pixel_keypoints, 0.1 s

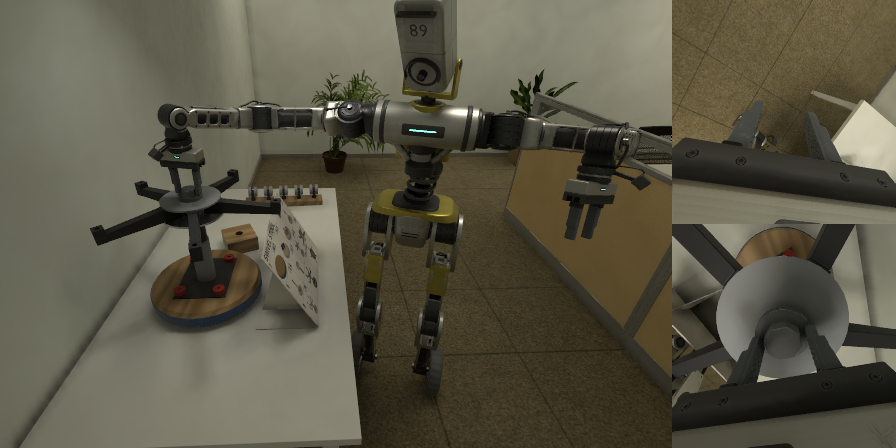R -431 -102 1063, -2 86 51, -99 -10 13, 53. L 556 22 832, -9 97 25, -90 3 -43, 52. Base. Camera 839, 1 -86 -51

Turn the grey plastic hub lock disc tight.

R345388499365446508340447492 B500500500
